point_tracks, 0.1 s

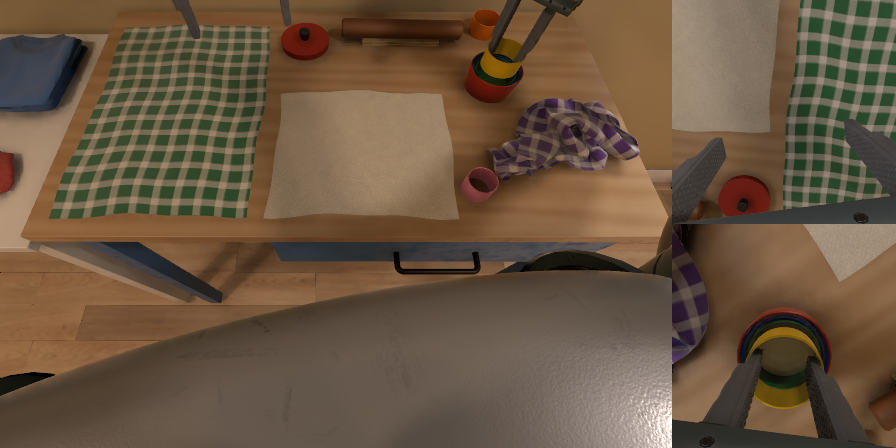R 338 -337 629, 0 40 91, -71 -64 29, 46. L -145 -310 473, 0 40 91, -98 20 -9, 128. Base. Head -13 66. Camera 1350, 0 -40 -92
0: (537.9, -8.5, 0.519)
1: (516.8, 64.1, 0.619)
2: (488.6, 48.1, 0.638)
10: (210.5, -84.3, 0.364)
11: (189.8, 26.0, 0.467)
12: (287.6, 12.2, 0.480)
base: (0.000, 0.000, 0.000)
head: (-0.221, 1.152)

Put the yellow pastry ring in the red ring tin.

0: (533.7, -1.3, 0.529)
1: (514.6, 69.5, 0.629)
2: (485.0, 52.5, 0.649)
10: (210.5, -84.2, 0.364)
11: (189.8, 26.0, 0.467)
12: (287.5, 12.1, 0.480)
